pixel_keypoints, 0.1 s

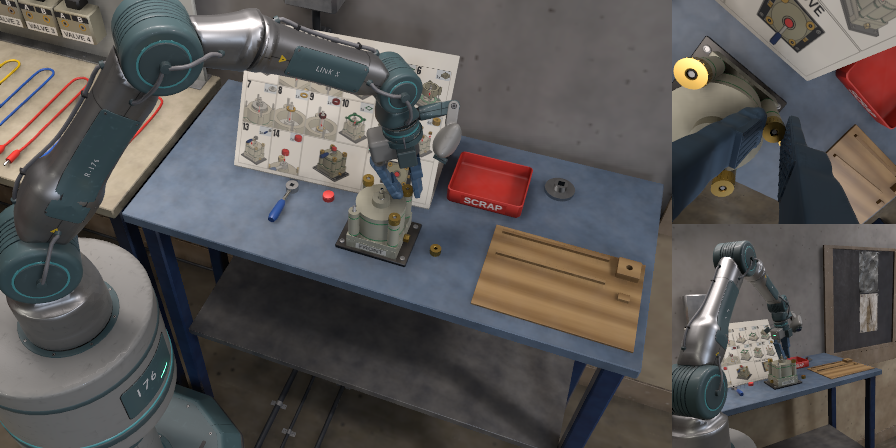R 140 -65 1324, 21 64 74, 98 -19 -10, 18. Base. Camera 1055, -1 -67 -75

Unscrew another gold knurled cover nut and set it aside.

R568379496571448499579439505 B500500500
